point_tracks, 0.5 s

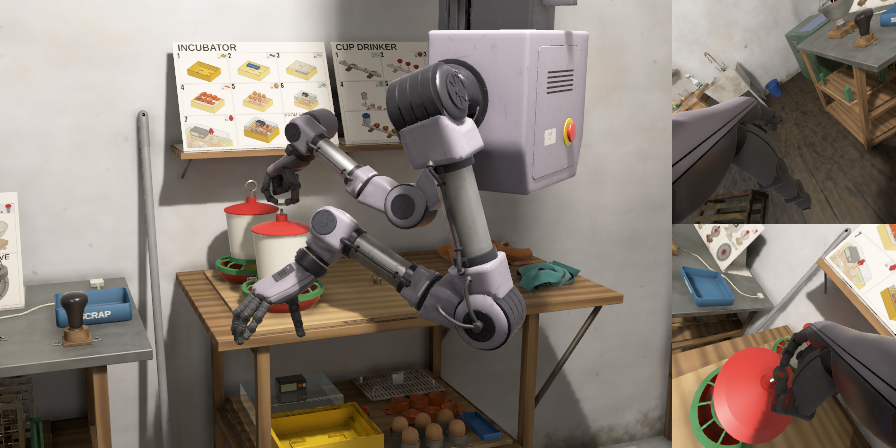R -130 -45 2030, 0 98 21, -76 -14 64, 11, tips 15 27 109, 22 61 110, 5 45 65, -12 42 58, -28 39 52. L -121 195 1537, -10 96 26, 95 2 31, 96, tips 15 12 123, 26 -105 124, 5 -106 125, -16 -106 122, -40 -102 103. Base. Camera 641, 0 -98 -21
0: (280.1, 154.3, 2.005)
1: (285.4, 205.0, 2.020)
2: (276.1, 203.4, 2.040)
3: (0.015, 0.027, 0.109)
4: (0.022, 0.061, 0.110)
5: (0.005, 0.045, 0.065)
6: (-0.012, 0.042, 0.058)
7: (-0.028, 0.039, 0.052)
10: (274.1, 268.2, 1.505)
11: (299.2, 330.1, 1.555)
12: (236.9, 331.5, 1.519)
13: (0.015, 0.012, 0.123)
14: (0.026, -0.105, 0.124)
15: (0.005, -0.106, 0.125)
16: (-0.016, -0.106, 0.122)
17: (-0.040, -0.102, 0.103)
base: (0.000, 0.000, 0.000)

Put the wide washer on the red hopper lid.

0: (279.9, 160.0, 2.008)
1: (283.6, 210.3, 2.027)
2: (277.6, 209.2, 2.039)
3: (0.016, 0.031, 0.107)
4: (0.022, 0.056, 0.107)
7: (-0.027, 0.039, 0.053)
10: (274.0, 268.2, 1.506)
11: (299.1, 330.0, 1.555)
12: (236.8, 331.5, 1.519)
